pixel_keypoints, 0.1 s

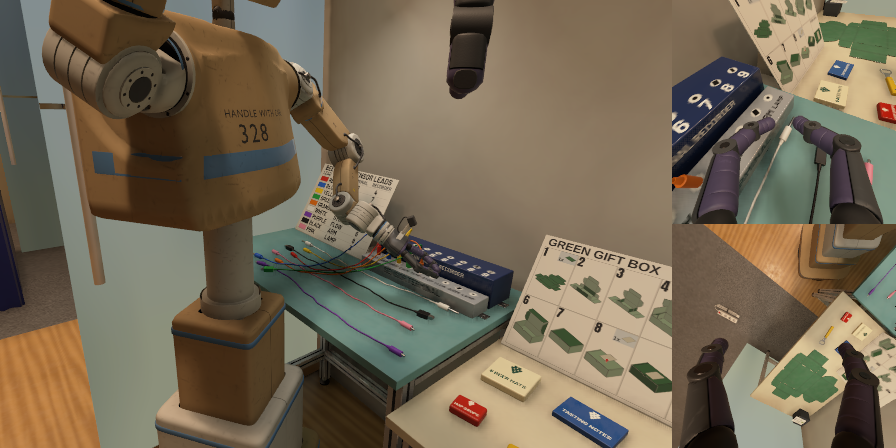R 81 -96 252, -4 95 30, 27 -28 92, 126, tips 0 -74 146, 0 74 147. L 255 122 1024, 79 60 -14, -35 26 -90, 20, tips 0 18 146, 0 -18 146. Base. Camera 1352, 3 -96 -29

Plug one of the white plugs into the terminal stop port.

R653068497 L554549486596585499594575501t500499500i500500500 B500500500
